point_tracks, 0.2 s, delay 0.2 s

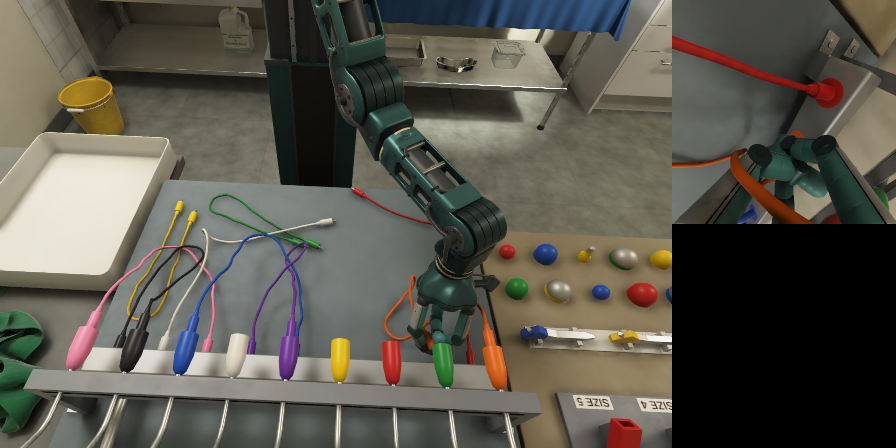R 160 210 631, -14 96 24, -14 22 -96, 15, tips 0 33 105, -12 -7 129, -1 0 143. Base. Camera 1526, 3 -61 -79
0: (446.7, 283.2, 0.601)
1: (430.0, 344.0, 0.648)
2: (432.1, 355.5, 0.614)
3: (0.000, 0.033, 0.105)
4: (-0.012, -0.007, 0.129)
5: (-0.001, 0.000, 0.143)
base: (0.000, 0.000, 0.000)

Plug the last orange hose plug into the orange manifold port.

0: (446.0, 283.7, 0.601)
1: (429.3, 344.0, 0.649)
2: (431.5, 356.5, 0.612)
3: (0.000, 0.021, 0.116)
4: (-0.010, -0.005, 0.133)
5: (0.016, -0.010, 0.126)
